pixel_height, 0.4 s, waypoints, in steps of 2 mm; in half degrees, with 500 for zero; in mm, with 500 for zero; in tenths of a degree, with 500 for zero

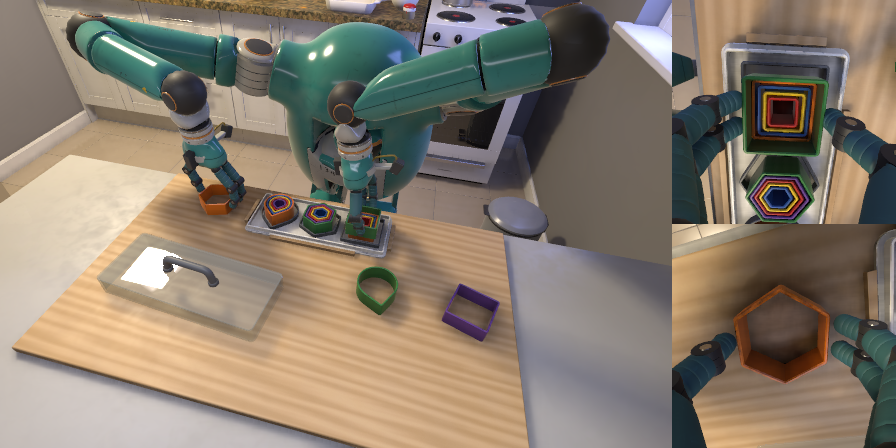R -239 516 641, 4 99 9, 91 0 -42, 77, tips 0 -47 145, 12 47 147, -12 46 146. L 74 500 561, 18 98 -3, -24 1 -97, 60, tips 0 38 145, 12 -39 147, -12 -38 147. Base. Camera 1424, 3 68 73, 100 -4 0

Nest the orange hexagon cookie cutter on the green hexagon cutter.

R217193452500501500489t500508500i500490500m500490500 L362220455500500500499 B500500500
